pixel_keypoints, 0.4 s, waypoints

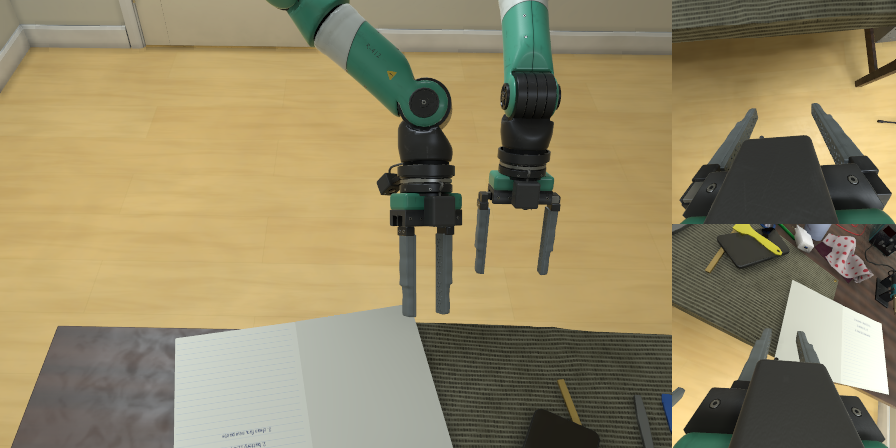R 111 100 760, 1 100 3, -91 2 -40, 36. L 257 60 902, -1 95 32, -100 -2 1, 80. Camera 687, 0 -68 -74

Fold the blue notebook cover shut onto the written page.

R582496523 L682443501
